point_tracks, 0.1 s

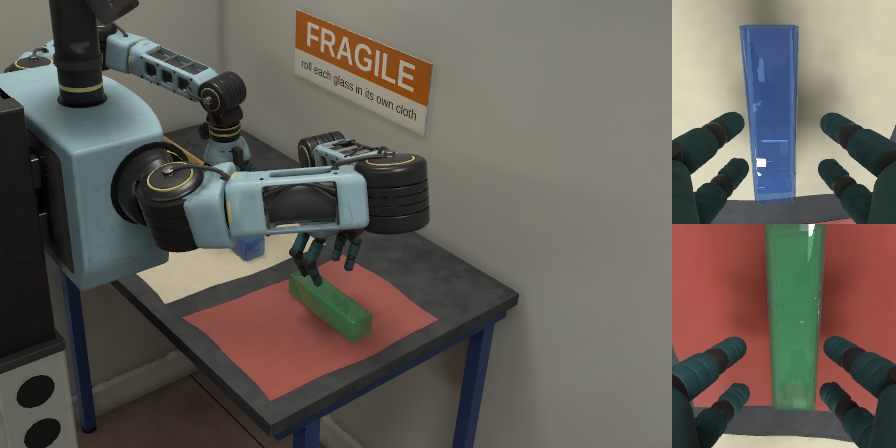R -15 74 1480, 2 84 55, -78 35 -51, 51, tips 19 -33 131, 19 34 131, -19 34 131, -19 -33 131. L -209 -53 1678, 0 84 54, 78 -33 53, 50, tips 19 32 132, 19 -34 132, -19 -34 131, -19 33 131. Base. Camera 896, 5 -86 -50
0: (324.4, 206.9, 1.414)
1: (342.0, 257.7, 1.498)
2: (310.0, 273.1, 1.462)
3: (0.019, -0.033, 0.131)
4: (0.019, 0.034, 0.131)
5: (-0.019, 0.034, 0.131)
6: (-0.019, -0.033, 0.131)
10: (225.0, 141.5, 1.613)
11: (243.8, 190.5, 1.696)
12: (213.7, 201.7, 1.659)
13: (0.019, 0.032, 0.132)
14: (0.019, -0.034, 0.132)
15: (-0.019, -0.034, 0.131)
16: (-0.019, 0.033, 0.131)
base: (0.000, 0.000, 0.000)

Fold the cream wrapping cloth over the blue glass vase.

0: (317.6, 187.0, 1.475)
1: (330.5, 239.3, 1.554)
2: (304.8, 250.3, 1.523)
3: (0.019, -0.029, 0.131)
4: (0.019, 0.026, 0.131)
5: (-0.019, 0.026, 0.131)
6: (-0.019, -0.026, 0.131)
10: (234.3, 132.0, 1.654)
11: (248.2, 182.1, 1.732)
12: (225.3, 190.0, 1.702)
13: (0.019, 0.026, 0.131)
14: (0.019, -0.023, 0.132)
15: (-0.019, -0.023, 0.132)
16: (-0.019, 0.023, 0.131)
